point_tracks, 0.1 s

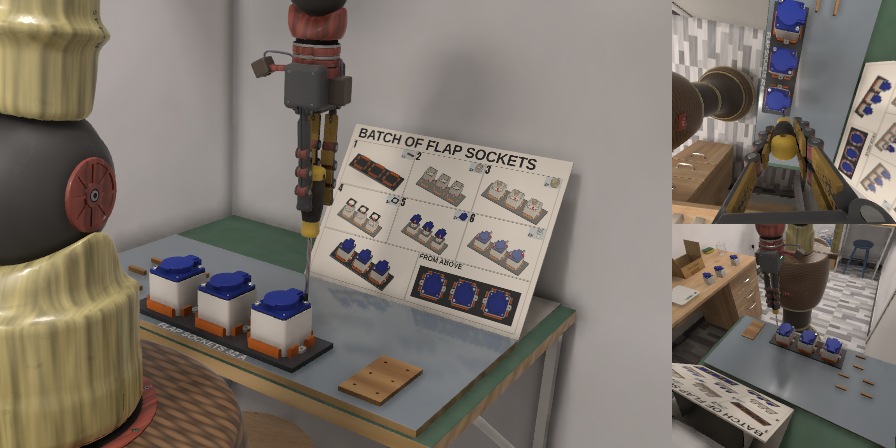R -34 -44 1111, -4 95 31, 39 -27 88, 31. Camera 559, 5 -95 -31
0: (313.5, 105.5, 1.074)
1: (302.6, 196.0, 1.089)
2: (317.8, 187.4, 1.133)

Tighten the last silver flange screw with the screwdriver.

0: (312.8, 107.6, 1.074)
1: (297.3, 195.7, 1.098)
2: (321.6, 191.7, 1.123)
